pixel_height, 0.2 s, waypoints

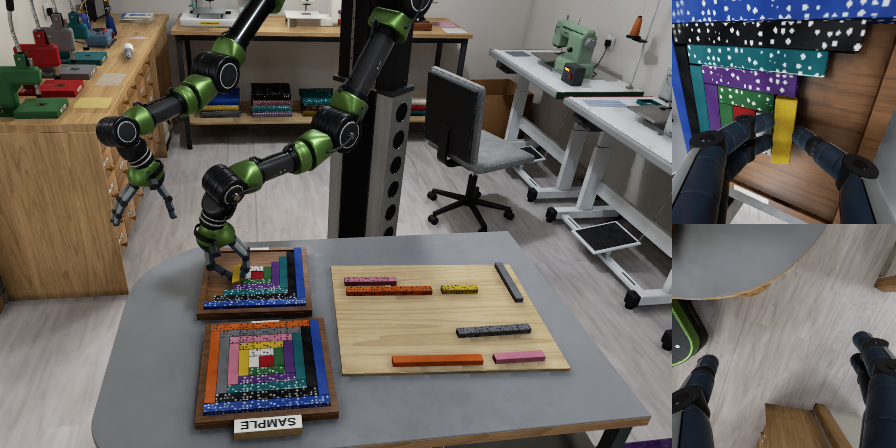R -464 732 1200, -12 98 -17, -80 -19 -57, 126, tips 0 -75 146, 12 74 147, -12 74 147. L -209 788 1049, 35 94 3, -93 35 -9, 15, tips 0 16 145, 12 -17 146, -12 -17 147. Base. Camera 828, 2 52 85, 100 -4 0

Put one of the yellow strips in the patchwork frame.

R144215097 L234271039500500500485t500496498i500504498m500505498 B500500500
